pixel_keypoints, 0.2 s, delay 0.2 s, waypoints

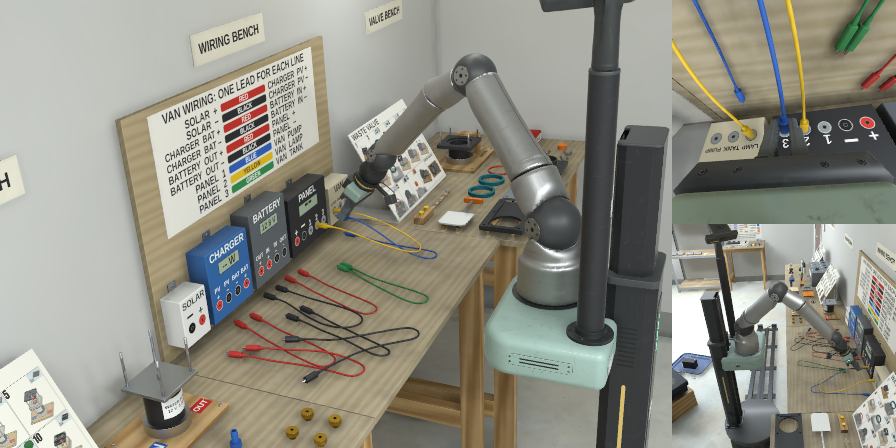R 22 -27 2200, -43 66 61, -52 38 -77, 13. Base. Camera 951, -8 -92 -39

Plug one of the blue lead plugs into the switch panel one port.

R516448487498492484494496488 B500500500
